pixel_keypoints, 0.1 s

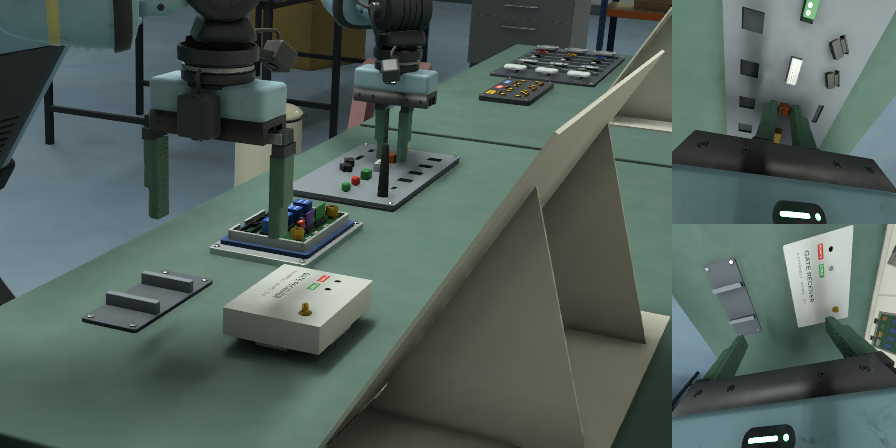R -106 -9 1003, -4 95 30, 92 15 -35, 109. L 81 -105 1633, -4 95 30, -92 -15 35, 20. Base. Camera 412, 5 -95 -30

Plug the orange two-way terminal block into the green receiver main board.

R382285500 L559271500549391498561394502 B500500500
